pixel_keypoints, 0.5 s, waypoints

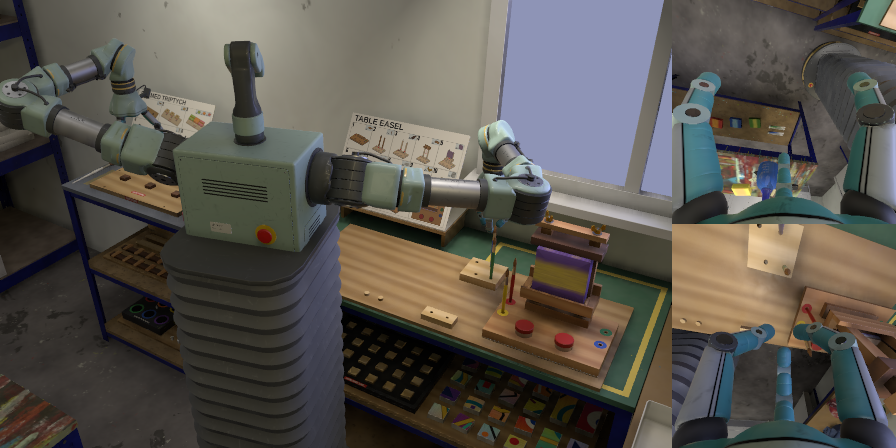R 408 -2 1730, 6 87 48, 65 33 -69, 26, tips 0 -21 147, 18 10 147, -18 11 147. L -542 -215 1777, 3 87 50, 98 -11 13, 142, tips 0 82 147, 71 -41 147, -71 -41 147. Base. Camera 1131, -3 -86 -50

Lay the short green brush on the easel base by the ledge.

R654435501643491502660501499t500500500i500500500m500500500 L291318502329376502268386502 B495475520
